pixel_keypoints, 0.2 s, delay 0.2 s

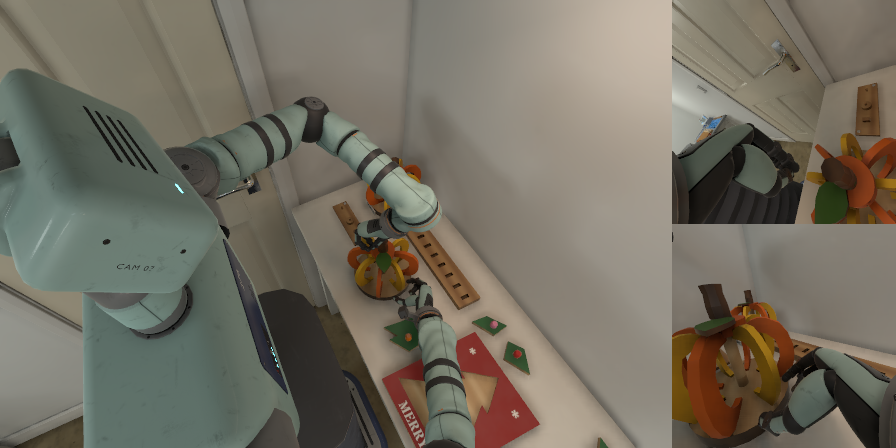R 176 173 960, -54 -2 84, 64 -66 39, 31, tips 12 10 104, 11 70 105, 6 37 63. L 83 52 865, 10 59 80, 97 12 -21, 0, tips 10 -38 100, 19 -39 104, 5 -46 106. Base. Camera 936, -10 -59 -80

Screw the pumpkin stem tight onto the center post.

R617641404569637411583609417t500493500i501505500m500500500 L511490465522535471506540466t502514503i501485501m500491500 B500500500
